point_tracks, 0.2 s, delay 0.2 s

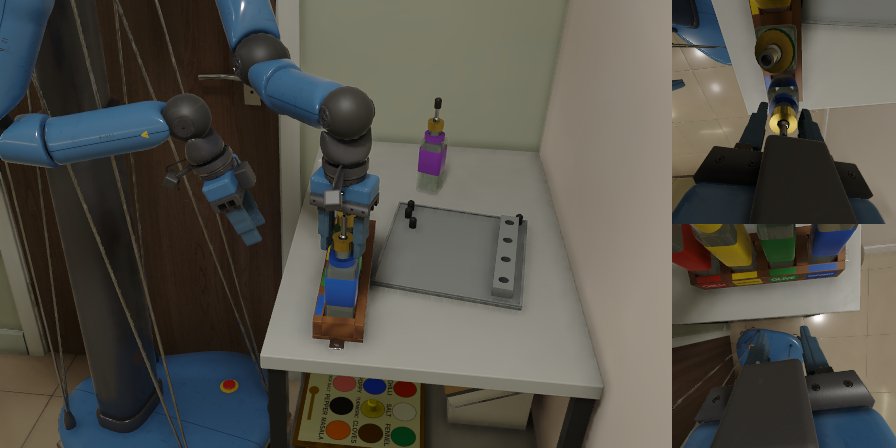R -141 7 1235, 41 77 49, -1 54 -84, 45. L 11 31 1139, -2 84 54, 92 22 -31, 45. Base. Camera 807, 2 -84 -54
0: (218.0, 170.5, 1.176)
1: (254.1, 217.0, 1.262)
2: (250.2, 237.7, 1.208)
10: (344.2, 176.2, 1.074)
11: (361.4, 247.7, 1.129)
12: (323.3, 238.1, 1.150)
base: (0.000, 0.000, 0.000)

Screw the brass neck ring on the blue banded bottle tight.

0: (218.0, 170.4, 1.176)
1: (254.1, 217.0, 1.262)
2: (250.2, 237.7, 1.208)
10: (344.3, 176.0, 1.074)
11: (355.8, 241.9, 1.142)
12: (328.6, 243.9, 1.136)
